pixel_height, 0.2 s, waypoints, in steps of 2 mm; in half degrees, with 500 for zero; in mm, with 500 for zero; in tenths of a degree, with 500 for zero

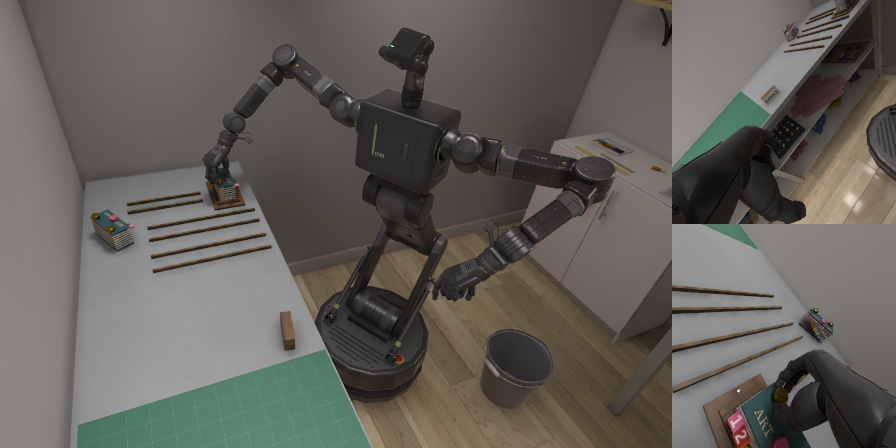R -384 893 1410, 0 100 0, -62 0 -79, 18, tips 14 29 124, 24 62 125, 7 64 125, -10 43 56, -22 42 51. L 365 844 814, 0 100 0, 100 0 5, 52, tips 15 -1 124, 15 -93 125, 6 -44 74, -9 -40 66, -21 -39 60. Base. Camera 1811, 4 61 80, 100 -6 0

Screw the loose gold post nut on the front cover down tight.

R219179459500505500485t503513497i499494498m499495499r500499500l500500500 L451295484500500500501t500500500m500500500r500500500l500500500 B500500500
